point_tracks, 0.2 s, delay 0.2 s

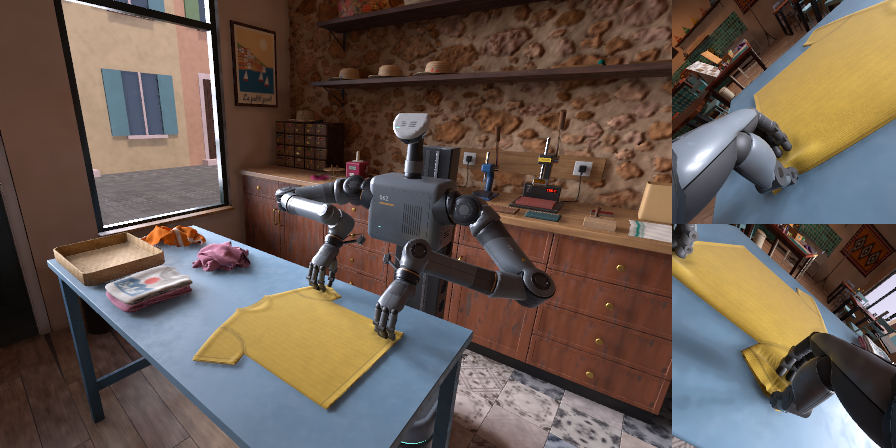R -36 207 1164, -2 95 30, -63 22 -75, 24, tips 17 25 124, 25 66 125, 6 67 124, -14 66 121. L 137 283 934, -3 96 29, 63 -21 75, 25, tips 17 -26 124, 25 -67 125, 6 -67 124, -14 -67 121. Base. Camera 562, 2 -95 -30
0: (324.8, 251.2, 1.128)
1: (328.7, 282.0, 1.180)
2: (320.1, 286.7, 1.147)
3: (0.017, 0.025, 0.124)
4: (0.025, 0.066, 0.125)
5: (0.006, 0.067, 0.124)
6: (-0.014, 0.066, 0.121)
10: (389.0, 287.4, 0.899)
11: (389.9, 323.8, 0.951)
12: (381.4, 331.0, 0.917)
13: (0.017, -0.026, 0.124)
14: (0.025, -0.067, 0.125)
15: (0.006, -0.067, 0.124)
16: (-0.014, -0.067, 0.121)
base: (0.000, 0.000, 0.000)

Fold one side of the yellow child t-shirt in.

0: (324.0, 251.9, 1.125)
1: (326.7, 283.4, 1.173)
2: (320.7, 286.6, 1.150)
3: (0.017, 0.032, 0.124)
4: (0.025, 0.057, 0.125)
5: (0.006, 0.059, 0.124)
6: (-0.013, 0.057, 0.121)
10: (388.1, 288.9, 0.898)
11: (388.1, 326.2, 0.945)
12: (382.1, 331.3, 0.922)
13: (0.017, -0.032, 0.124)
14: (0.024, -0.057, 0.124)
15: (0.006, -0.059, 0.125)
16: (-0.014, -0.059, 0.121)
